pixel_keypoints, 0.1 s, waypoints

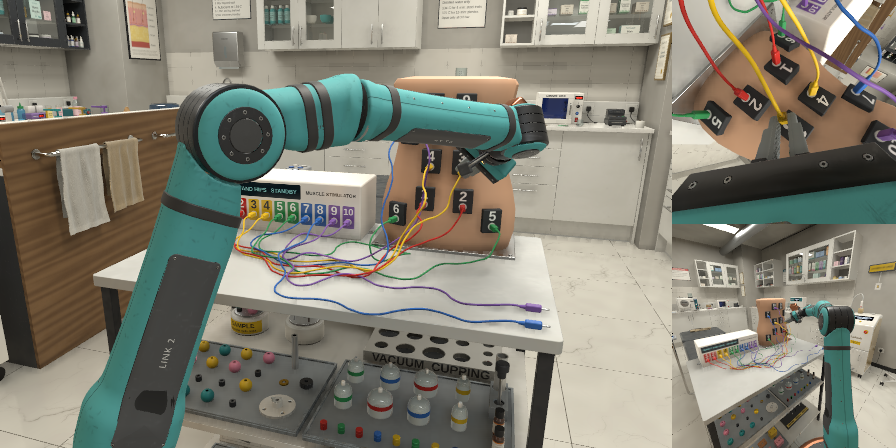R 289 -122 1144, -22 21 95, -72 -70 -1, 12. Camera 411, 0 -96 -27

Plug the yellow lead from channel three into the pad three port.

R653388515630420514624411514
